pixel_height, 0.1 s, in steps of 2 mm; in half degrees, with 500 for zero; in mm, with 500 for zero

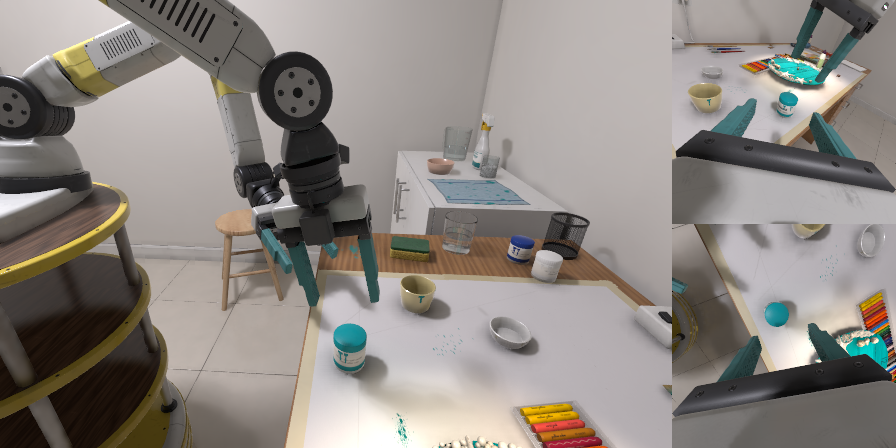R 13 276 374, 23 97 -1, 96 -22 -17, 75. L -42 309 524, 54 31 -78, -82 0 -57, 85. Camera 1178, 1 42 91, 100 -2 0

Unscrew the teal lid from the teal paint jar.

R348296444503515509500 L314273424500502498500
